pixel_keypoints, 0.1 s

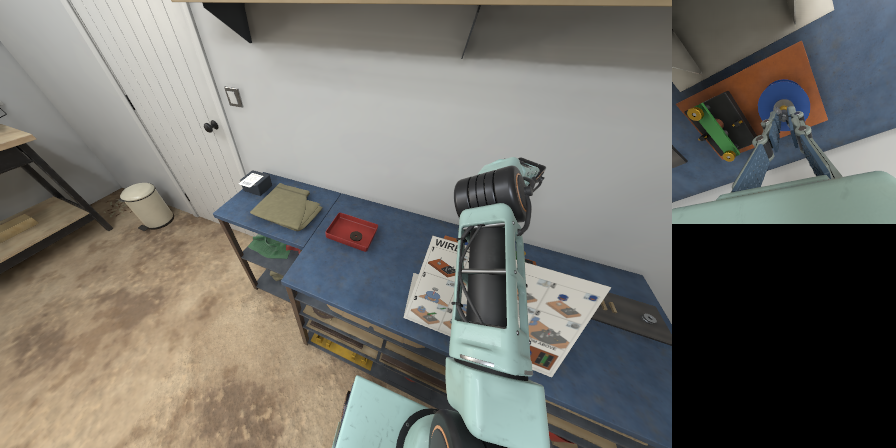R 514 57 809, 1 70 72, -84 -38 38, 15. Base. Camera 1544, 0 -70 -71

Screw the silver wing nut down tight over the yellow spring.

R657486501646526498632518504 B500500500
